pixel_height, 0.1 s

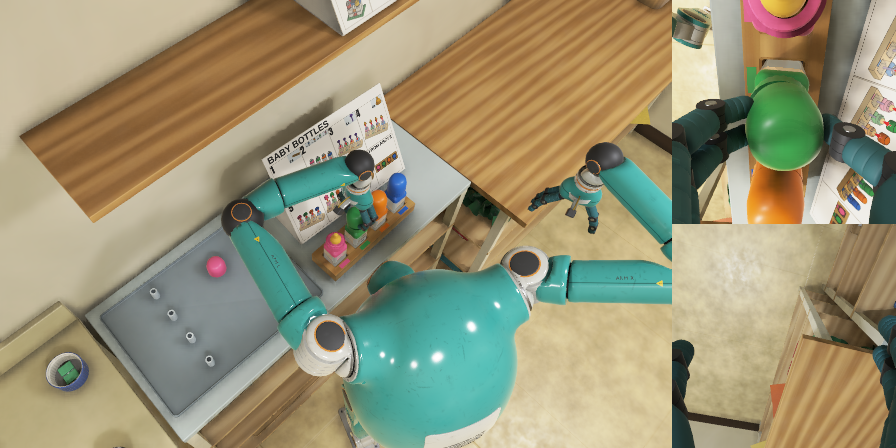R 573 1171 692, 0 100 1, -88 0 48, 126, tips 0 -75 146, 12 74 147, -12 74 147. L 74 1300 762, 1 100 -1, -70 2 71, 42, tips 0 31 145, 12 -28 146, -12 -29 146. Base. Camera 1453, 1 87 49, 100 -2 0

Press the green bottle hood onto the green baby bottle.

R562215281500500500500 L355218142500500501485t500470489i500522494m500523494 B500500500
